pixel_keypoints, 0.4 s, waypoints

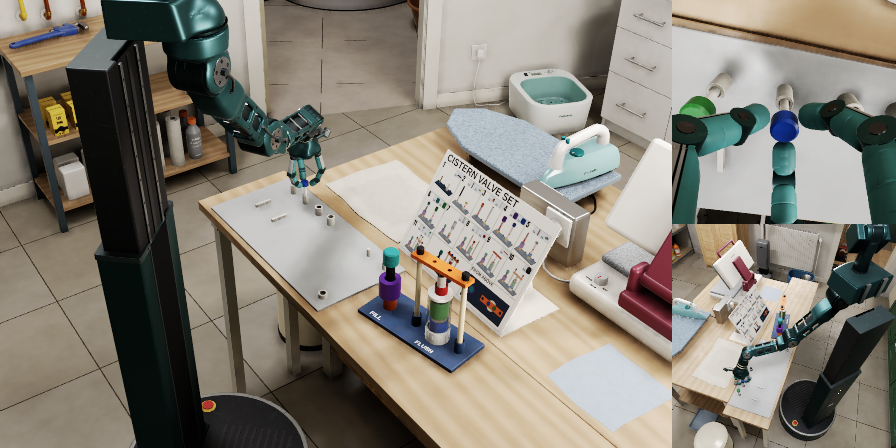R -89 -126 2498, 1 82 58, 26 56 -79, 26, tips 0 -21 152, 19 11 153, -18 11 153. Base. Camera 1431, -1 -81 -58

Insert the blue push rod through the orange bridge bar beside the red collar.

R467379500467430497469436503t500507500i493496500m507496500 B500500500
